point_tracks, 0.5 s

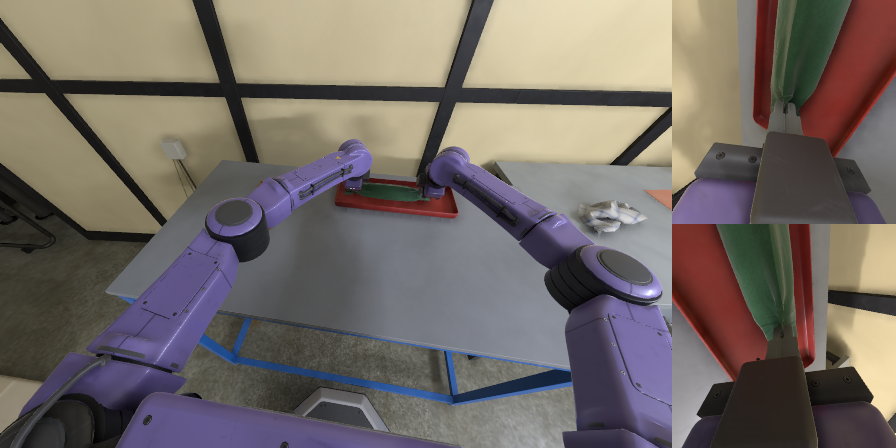R 297 -110 759, 8 16 98, 13 -98 15, 3. L 65 -136 783, 8 16 98, -13 98 -15, 4. Base. Head 8 48. Camera 529, 0 -67 -74
0: (435.4, 177.8, 0.641)
1: (422.5, 193.7, 0.757)
2: (422.9, 187.2, 0.760)
10: (353.5, 170.7, 0.665)
11: (353.2, 187.4, 0.781)
12: (354.0, 180.9, 0.785)
base: (0.000, 0.000, 0.000)
head: (0.138, 0.837)

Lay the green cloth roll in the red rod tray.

0: (435.5, 177.6, 0.640)
1: (422.3, 196.2, 0.755)
2: (423.2, 184.4, 0.761)
10: (353.5, 170.8, 0.665)
11: (352.9, 189.9, 0.780)
12: (354.3, 178.5, 0.786)
head: (0.138, 0.836)
